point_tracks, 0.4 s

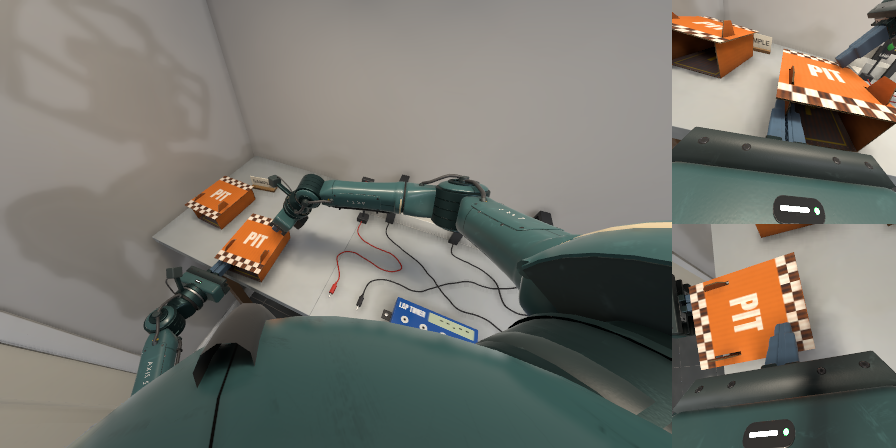R -173 10 660, -56 40 73, 37 -67 65, 0. L -307 99 650, 35 -59 73, 94 27 -23, 1. Base. Camera 588, 0 -66 -75
0: (293.5, 207.9, 0.573)
1: (274.4, 228.6, 0.654)
2: (278.1, 224.0, 0.667)
10: (196.4, 290.5, 0.563)
11: (232.4, 258.1, 0.648)
12: (226.4, 255.9, 0.653)
base: (0.000, 0.000, 0.000)

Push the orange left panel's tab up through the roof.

0: (293.7, 209.6, 0.578)
1: (274.9, 230.0, 0.659)
2: (278.5, 225.5, 0.672)
10: (196.6, 290.3, 0.563)
11: (235.6, 259.1, 0.646)
12: (223.5, 254.7, 0.655)
